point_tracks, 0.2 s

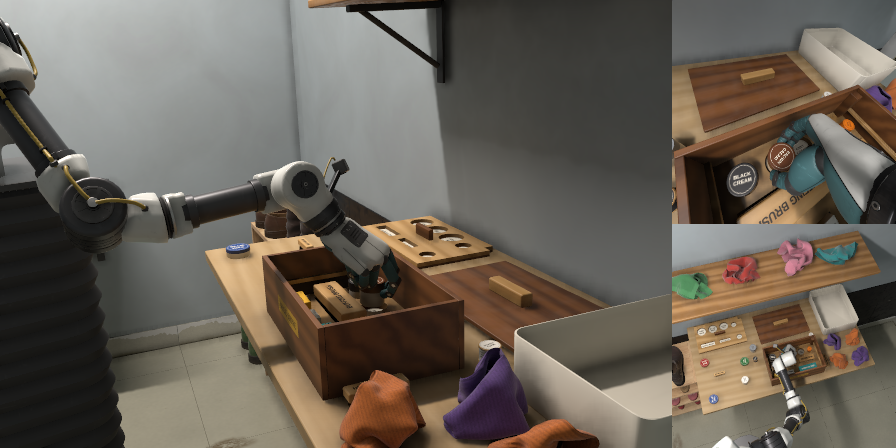R 62 103 1134, 12 76 63, 87 23 -44, 37, tips 14 21 124, 24 72 125, 6 73 125, -10 42 56, -22 42 51. Base. Camera 476, -6 -96 -27
0: (364.3, 229.9, 1.058)
1: (356.3, 278.4, 1.147)
2: (386.1, 287.3, 1.121)
3: (0.014, 0.021, 0.124)
4: (0.024, 0.072, 0.125)
5: (0.006, 0.073, 0.125)
6: (-0.010, 0.042, 0.056)
7: (-0.022, 0.042, 0.051)
base: (0.000, 0.000, 0.000)

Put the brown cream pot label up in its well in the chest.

0: (364.4, 231.1, 1.059)
1: (360.3, 280.6, 1.144)
2: (382.5, 287.3, 1.125)
3: (0.015, 0.035, 0.121)
4: (0.023, 0.065, 0.123)
5: (0.006, 0.066, 0.123)
6: (-0.011, 0.042, 0.056)
7: (-0.021, 0.041, 0.051)
